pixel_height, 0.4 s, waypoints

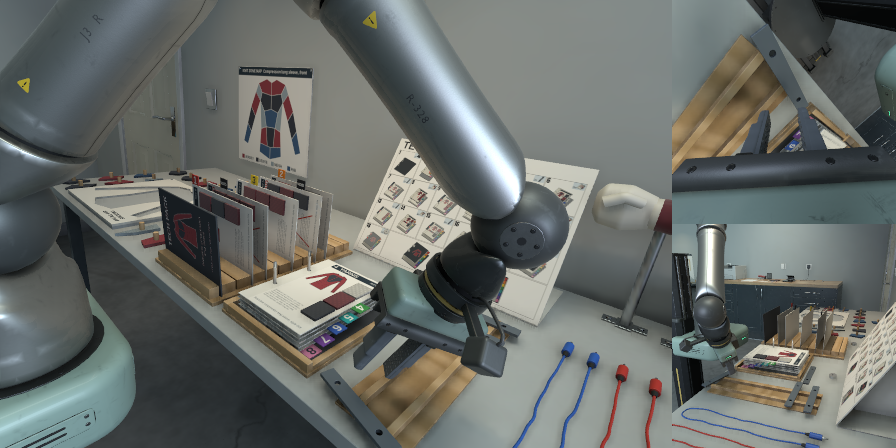R 74 288 356, -42 88 23, -90 -39 -18, 32. Camera 349, 3 33 95, 100 -8 0

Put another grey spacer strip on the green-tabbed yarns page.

R366385050488459455500
